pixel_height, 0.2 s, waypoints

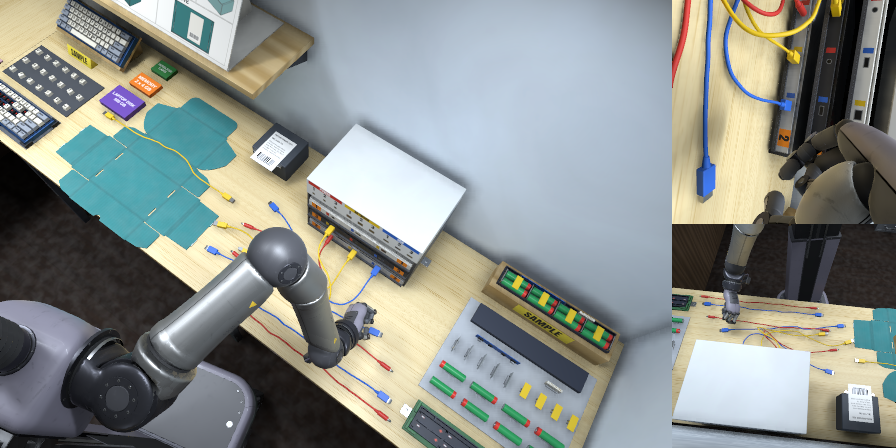R 135 1052 272, 63 78 -5, 7 0 100, 6, tips 14 25 89, 15 51 90, 6 36 61, -8 34 54. Base. Camera 1130, 5 89 45, 100 -5 0

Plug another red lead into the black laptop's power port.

R377341065501523508506t500497501i499506502m500499501r500500502
